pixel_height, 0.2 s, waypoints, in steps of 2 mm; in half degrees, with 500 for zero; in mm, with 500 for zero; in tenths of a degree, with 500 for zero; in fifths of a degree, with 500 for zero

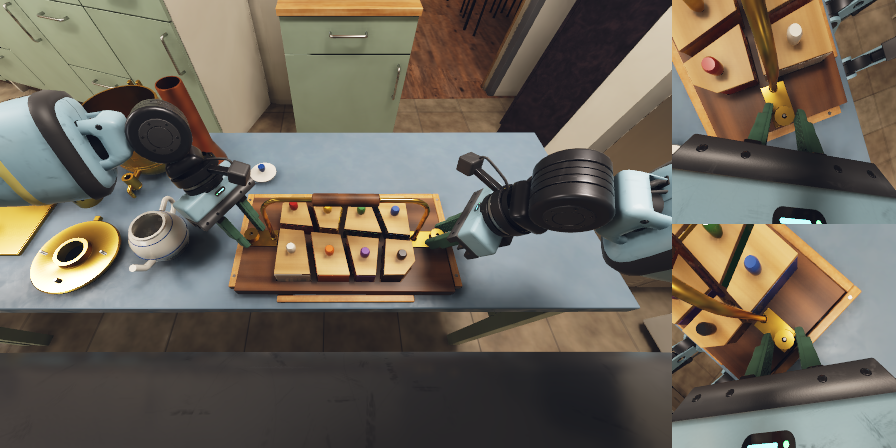R 188 415 231, -34 91 24, 60 1 80, 31. L -157 413 235, 34 92 -21, -53 0 -84, 31. Base. Head 0 58. Camera 1198, 0 85 52, 100 0 0

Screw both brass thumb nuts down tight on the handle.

R438233392500457500500 L249232392500453500500 B500500500 E500500
